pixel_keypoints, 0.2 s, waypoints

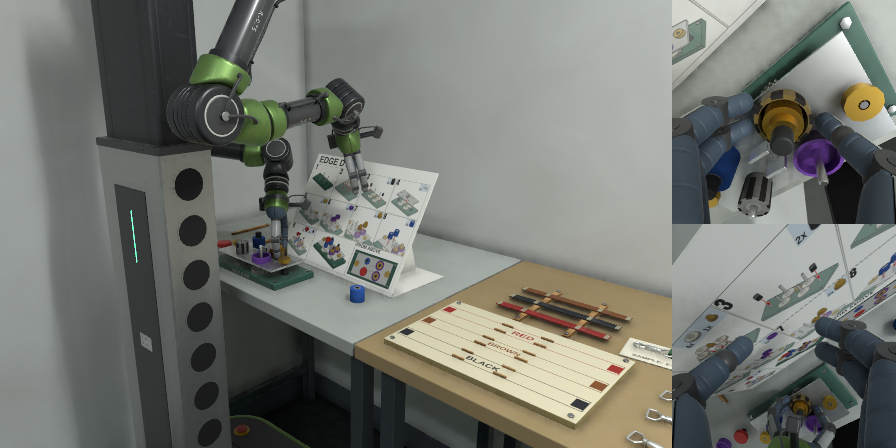R 52 -103 1341, 22 86 46, 14 44 -89, 51, tips 0 -35 145, 12 33 146, -12 33 147. L -145 62 1376, 1 96 30, -1 30 -96, 51, tips 0 35 145, 12 -33 146, -12 -33 147. Base. Camera 500, -1 -96 -28

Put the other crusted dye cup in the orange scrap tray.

R510368500518427502523445497t500500500i500500500m500499500 L440467500440543503443530498t500498500i500502500m500502500 B500500500
